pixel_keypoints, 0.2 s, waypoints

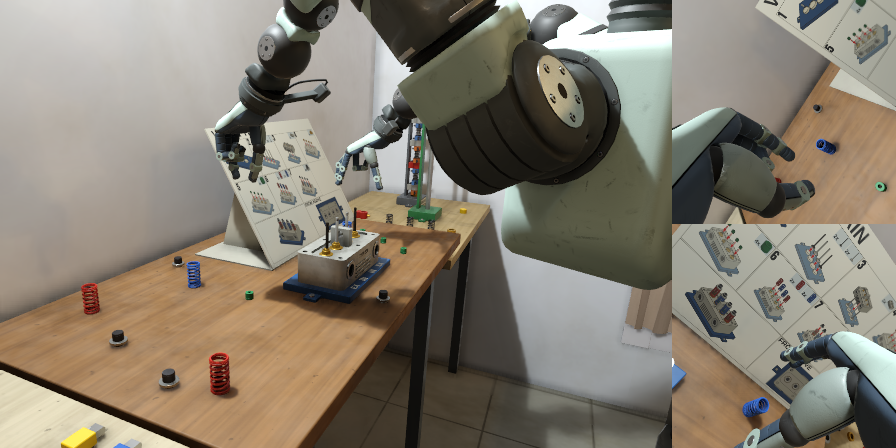R 48 -90 1044, -6 97 22, -87 -16 47, 81, tips 12 -11 103, 19 85 106, 5 89 105, -8 34 55. L -142 -79 748, -2 96 27, 81 18 -56, 13, tips 12 -21 104, 13 -57 106, 5 -36 62, -8 -33 55. Base. Camera 350, 3 -96 -27

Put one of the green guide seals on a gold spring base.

R526362518541448520504440516t500507502i501495500m500491500r500500500 L405304499t500500500i500500500m500500500r500500500 B500499501
